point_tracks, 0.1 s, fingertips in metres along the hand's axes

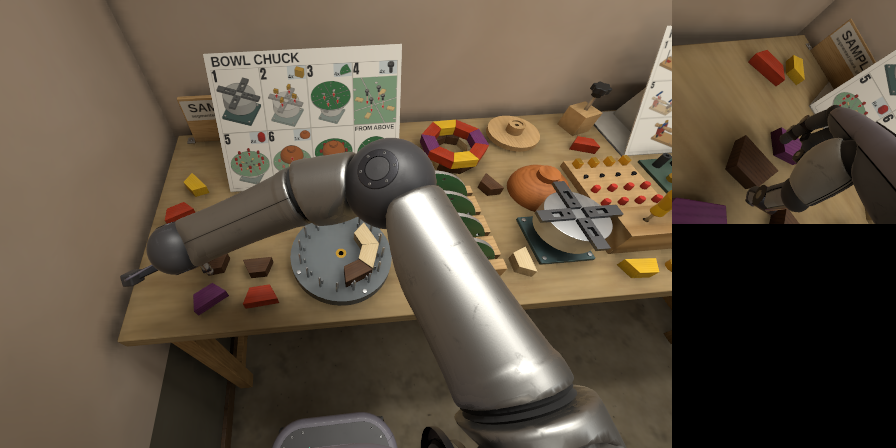R -248 60 619, 0 58 82, -25 -79 56, 36, tips 13 6 105, 13 72 106, 5 37 62, -8 34 55. Base. Head -6 54. Camera 1446, 0 -58 -81
0: (183.6, 217.1, 0.521)
1: (207.9, 266.2, 0.604)
2: (207.1, 241.8, 0.635)
3 thumb: (0.013, 0.006, 0.105)
4 index: (0.013, 0.072, 0.106)
5 middle: (0.005, 0.037, 0.062)
6 ring: (-0.008, 0.034, 0.055)
base: (0.000, 0.000, 0.000)
head: (-0.100, 0.949)

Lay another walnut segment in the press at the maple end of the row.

0: (182.9, 218.5, 0.524)
1: (206.5, 267.2, 0.606)
2: (206.5, 242.9, 0.638)
3 thumb: (0.012, 0.006, 0.105)
6 ring: (-0.008, 0.034, 0.056)
head: (-0.098, 0.949)
